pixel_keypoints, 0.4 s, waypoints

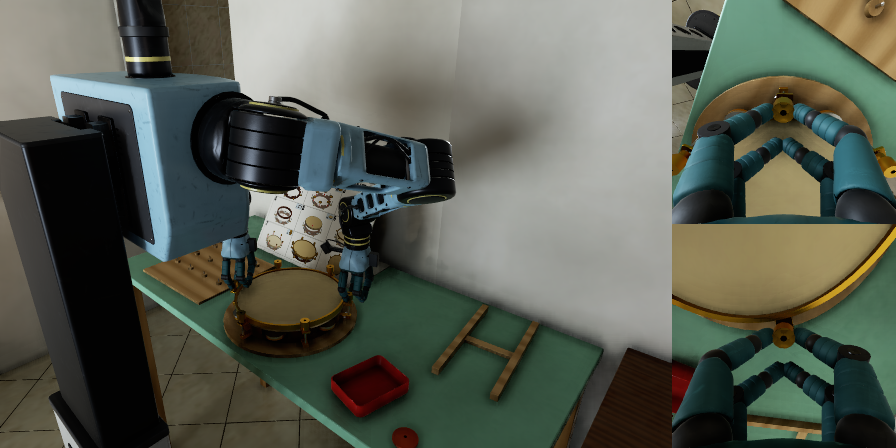R 48 173 1077, 0 93 38, 43 -34 84, 14, tips 19 -15 131, 19 15 131, -19 5 127, -19 -6 127. L -241 147 1137, 1 92 38, 20 -38 91, 14, tips 19 14 131, 19 -16 131, -19 -7 127, -19 5 127. Base. Camera 651, 0 -92 -38

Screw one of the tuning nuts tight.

R513541489508608504517608477t500516493i500476489m500488493r500512493 L394523489402587478395589499t500490496i500517493m500504498r500495498 B500501500
